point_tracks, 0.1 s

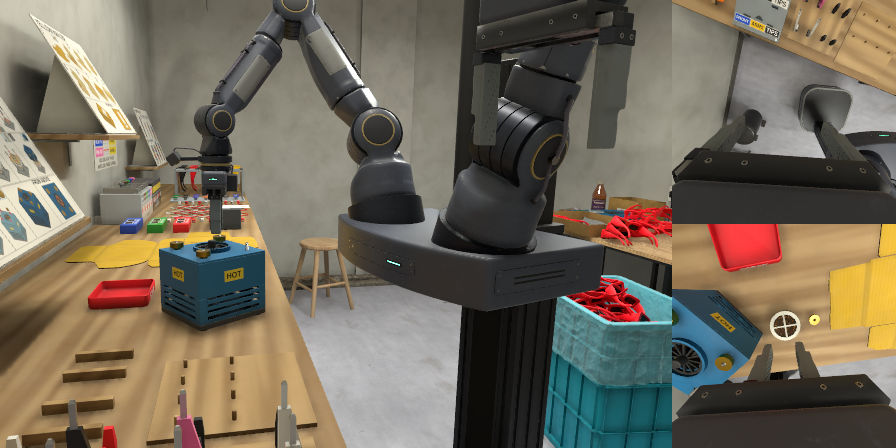R -257 5 1084, -2 99 17, -14 -17 98, 32. L 171 -78 428, -2 98 17, -47 -16 87, 110. Base. Camera 337, 2 -98 -17
0: (214.7, 169.7, 1.064)
1: (214.7, 227.6, 1.059)
2: (216.9, 223.5, 1.109)
10: (548.0, -18.7, 0.408)
11: (480.6, 131.5, 0.485)
12: (606.9, 131.7, 0.372)
base: (0.000, 0.000, 0.000)

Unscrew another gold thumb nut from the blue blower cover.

0: (214.9, 164.6, 1.046)
1: (212.9, 223.6, 1.040)
2: (219.2, 219.5, 1.092)
10: (547.9, -18.6, 0.408)
11: (480.5, 131.4, 0.485)
12: (606.7, 131.7, 0.372)
